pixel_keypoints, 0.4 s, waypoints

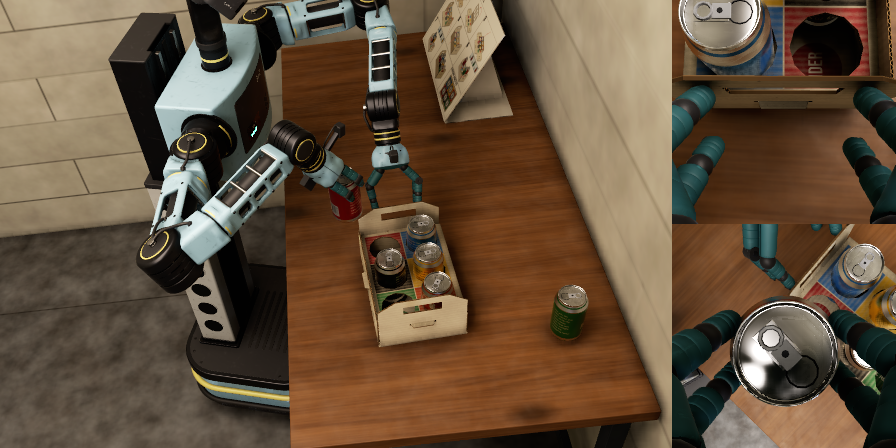R 13 -86 1573, 42 29 86, 74 44 -51, 51, tips 19 -33 130, 19 34 131, -19 34 131, -19 -33 131. L 137 -51 1732, 14 97 19, -99 15 -1, 82, tips 19 49 131, 19 -49 131, -19 -49 131, -19 49 131. Base. Camera 1353, -9 -69 -72

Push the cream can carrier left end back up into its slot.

R480406500495428497515445502t499529491i502453478m502452478r502547478 L553393494539475495580465495t500500500i500500501m500500500r500500500 B500500500
